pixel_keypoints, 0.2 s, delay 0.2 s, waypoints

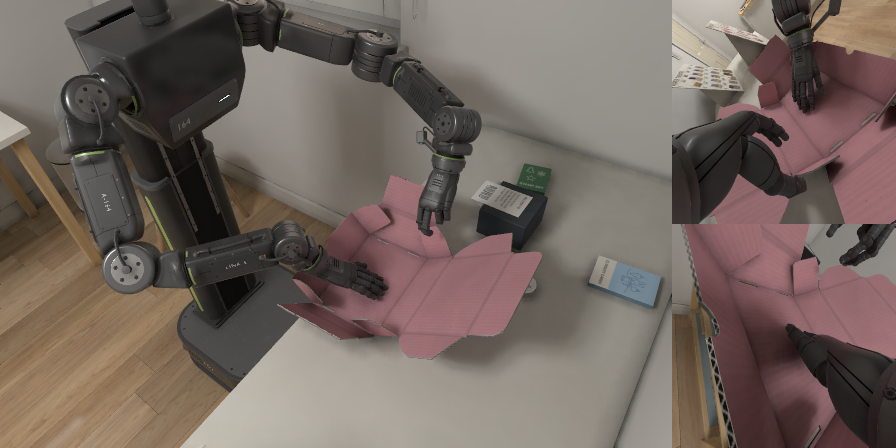R 18 146 1089, 7 71 70, 100 -5 -5, 26, tips 47 87 62, 22 121 81, 0 130 84, -15 122 82, -33 103 71. L 205 -11 1024, 23 63 74, 56 -71 43, 53, tips 13 -7 105, 20 -72 106, 5 -72 105, -8 -33 56, -18 -33 50. Base. Camera 1665, -9 -70 -71

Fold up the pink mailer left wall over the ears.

R505551504499603504512604506t500500500i501500499m498472521r500501500l500500500 L591435510606475511587514508t500500500i500500500m500500500r500500500l500501500 B500500500
